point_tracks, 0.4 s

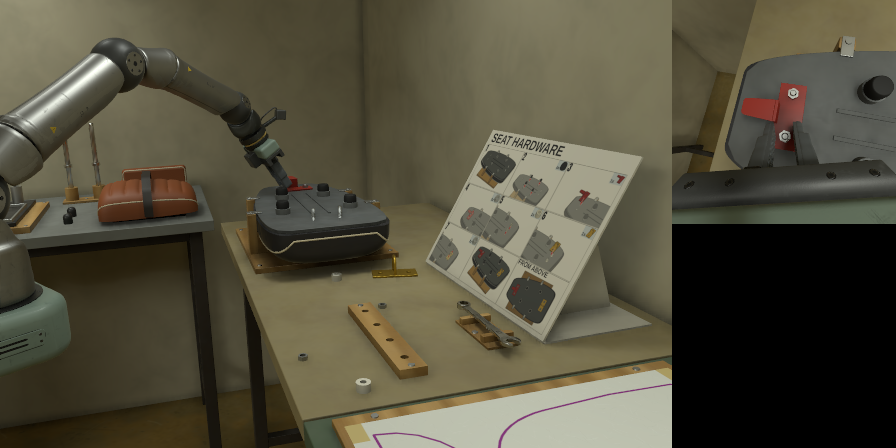R -131 -106 1634, 48 75 46, 51 19 -84, 21. Base. Camera 418, -4 -97 -25
0: (257.0, 142.0, 1.579)
1: (279.2, 179.4, 1.652)
2: (286.3, 181.6, 1.617)
base: (0.000, 0.000, 0.000)

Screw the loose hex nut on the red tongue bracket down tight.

0: (265.0, 143.2, 1.559)
1: (275.9, 180.7, 1.645)
2: (289.2, 181.6, 1.624)
